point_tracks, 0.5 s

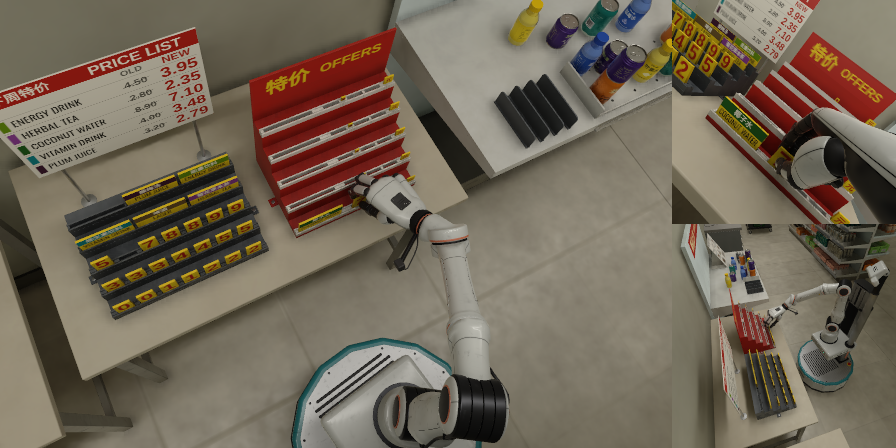R 76 -51 1423, -34 2 94, -57 -80 -19, 12, tips 25 69 172, 30 104 178, 5 100 178, -13 47 95, -28 47 89. Base. Camera 1353, 9 -36 -93
0: (383.1, 201.1, 1.310)
1: (367.1, 208.7, 1.426)
2: (360.4, 199.1, 1.420)
3: (0.025, 0.069, 0.172)
4: (0.030, 0.104, 0.178)
5: (0.005, 0.100, 0.178)
6: (-0.013, 0.047, 0.095)
7: (-0.028, 0.047, 0.089)
base: (0.000, 0.000, 0.000)

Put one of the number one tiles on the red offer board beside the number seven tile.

0: (378.7, 197.2, 1.265)
1: (362.6, 205.3, 1.381)
2: (355.6, 195.4, 1.375)
3: (0.024, 0.069, 0.172)
5: (0.005, 0.101, 0.178)
6: (-0.013, 0.046, 0.095)
7: (-0.027, 0.048, 0.089)
